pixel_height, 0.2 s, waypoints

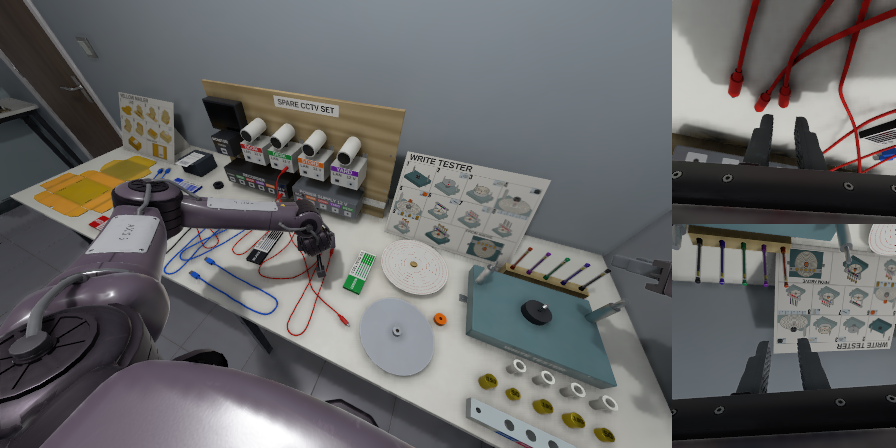R 532 343 229, 12 61 78, -99 0 16, 26. L -67 612 497, -7 79 61, -99 0 -11, 21. Base. Head 24 46. Camera 659, 0 72 69, 100 0 0

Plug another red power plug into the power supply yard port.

R632263315499500500500 L316242022501500500497 B500500500 E498500
